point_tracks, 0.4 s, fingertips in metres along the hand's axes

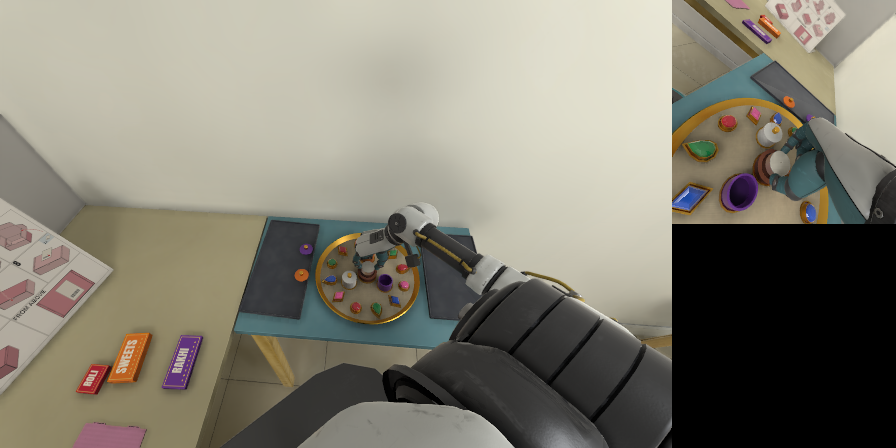R 90 119 829, 1 64 77, -100 -5 5, 20, tips 15 22 124, 15 69 125, 7 45 62, -10 43 56, -22 42 51. Base. Head -36 50. Camera 1547, 0 -64 -77
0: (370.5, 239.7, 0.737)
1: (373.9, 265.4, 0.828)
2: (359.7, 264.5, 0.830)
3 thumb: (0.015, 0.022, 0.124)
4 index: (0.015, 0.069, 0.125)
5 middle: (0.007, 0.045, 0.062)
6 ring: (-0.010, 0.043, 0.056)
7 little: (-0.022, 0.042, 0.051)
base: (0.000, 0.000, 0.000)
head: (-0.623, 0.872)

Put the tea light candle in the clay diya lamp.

0: (370.5, 240.2, 0.738)
1: (371.2, 265.6, 0.830)
2: (362.4, 265.0, 0.831)
3 thumb: (0.016, 0.038, 0.121)
4 index: (0.017, 0.054, 0.122)
6 ring: (-0.010, 0.042, 0.056)
7 little: (-0.021, 0.041, 0.051)
